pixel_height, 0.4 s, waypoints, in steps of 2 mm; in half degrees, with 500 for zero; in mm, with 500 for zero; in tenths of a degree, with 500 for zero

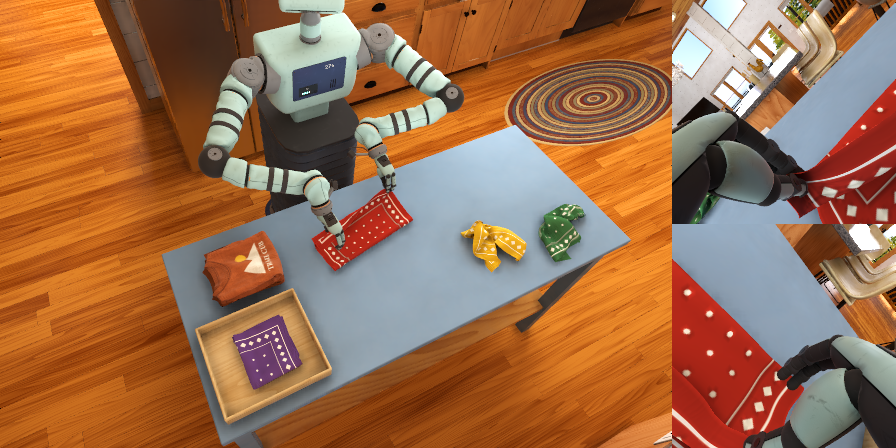R 26 1196 770, -3 100 5, 58 6 -81, 55, tips 13 6 105, 18 73 105, 4 73 105. L 209 1166 947, 20 93 -31, -50 37 78, 0, tips 14 -33 105, 18 -42 106, 5 -41 106. Base. Camera 2098, 2 82 57, 100 -3 0

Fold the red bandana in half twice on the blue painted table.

R332236451500500500501t500499500i500500500m500500500 L389188471502500502500t501476490i498515493m499508495
